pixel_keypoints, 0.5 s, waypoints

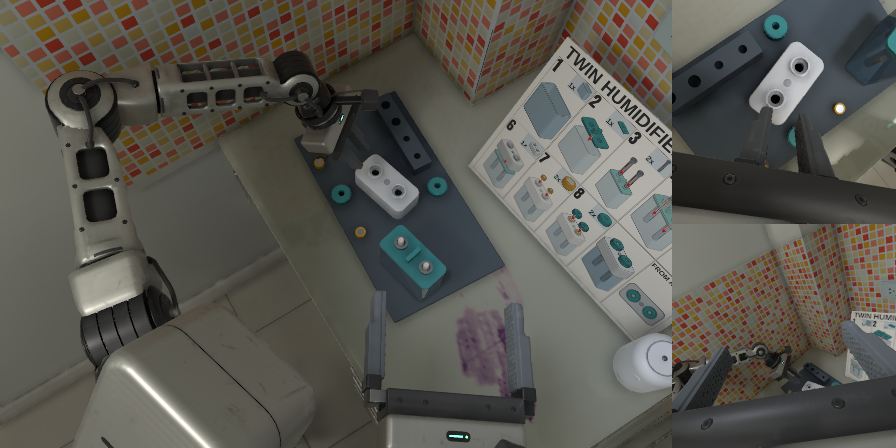R 97 78 566, 5 -90 43, 99 10 9, 110. L 37 -118 1091, 46 44 77, -35 89 -30, 24. Base. Camera 1108, -5 -34 -94

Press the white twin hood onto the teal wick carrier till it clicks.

R612846501 L512359492538438492549406491 B500500500
